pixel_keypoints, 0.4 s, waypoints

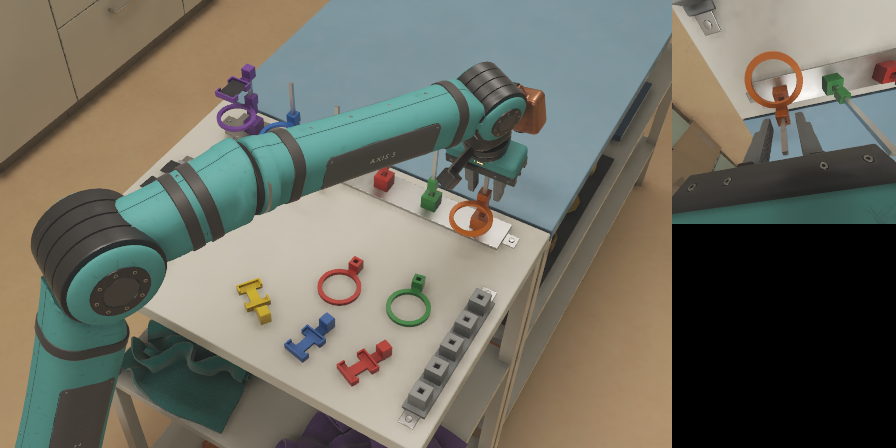R 234 -57 1385, 14 48 87, -86 -38 35, 32. Camera 1089, -1 -67 -74

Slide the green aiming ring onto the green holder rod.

R651329457665408461637391460
